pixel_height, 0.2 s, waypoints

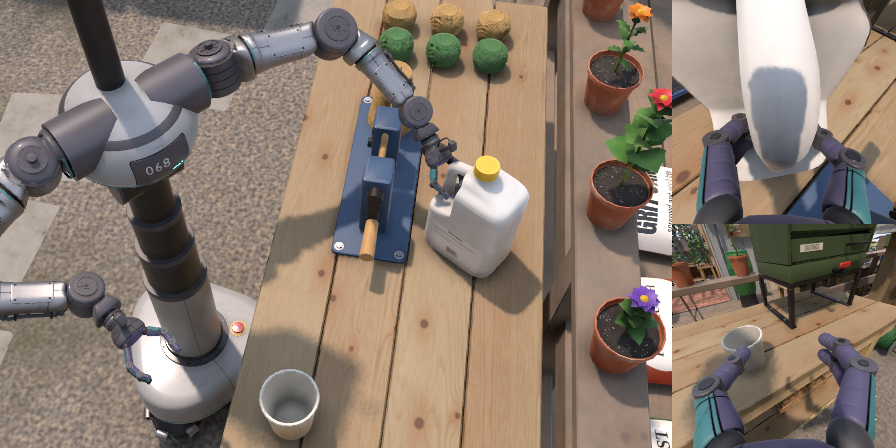R -271 1165 521, 77 21 -61, -62 -1 -79, 56, tips 0 -34 96, 8 33 97, -8 33 97. L 252 1230 928, 48 57 -67, -81 0 -58, 32, tips 0 24 96, 8 -22 97, -8 -18 96. Camera 1385, 1 83 56, 100 -1 0

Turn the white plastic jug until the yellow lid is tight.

R160361220500500500501t500499500i500500500m500501499 L455187156500500500520t500509500i500491500m500486501
